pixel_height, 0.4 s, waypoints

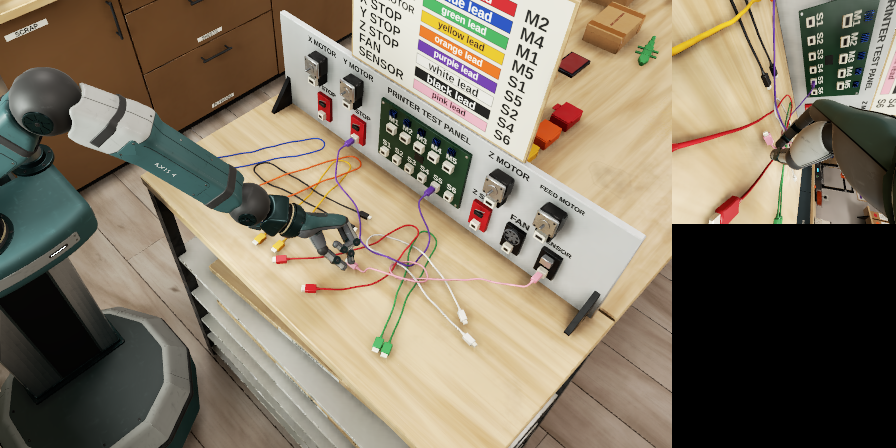R 12 975 676, 44 78 -44, 79 -9 61, 0, tips 15 38 124, 16 56 126, 6 44 74. Base. Camera 1009, -1 78 62, 100 1 0

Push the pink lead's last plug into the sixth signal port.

R347260029506503491500t500498500i500502500m500500500 B500500500
